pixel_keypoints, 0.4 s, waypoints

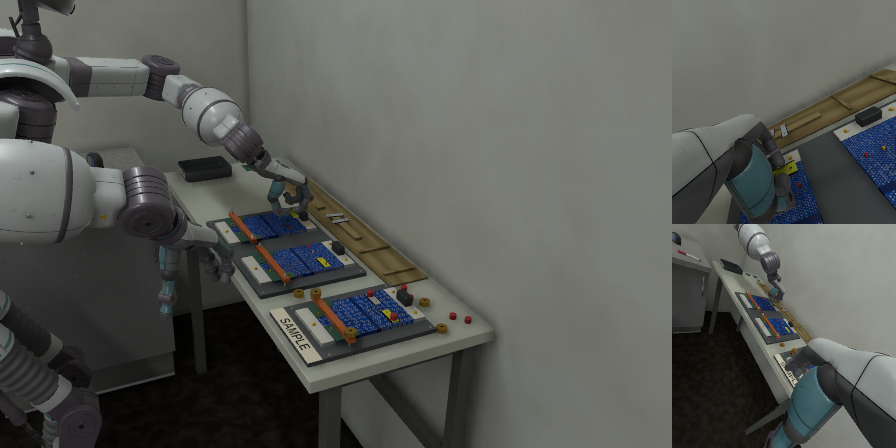R -255 120 1219, -2 90 43, 49 -36 79, 119, tips 21 -14 152, 30 130 154, 6 130 155. L -123 -27 1889, 4 92 38, -86 23 -46, 2, tips 24 -42 134, 27 -75 135, 9 -54 91. Base. Camera 824, 2 -91 -42

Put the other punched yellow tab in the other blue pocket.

R353508500t500500500i500500500m500500500 L449436505450498507454496505t500499500i500500500m500500500 B500500500
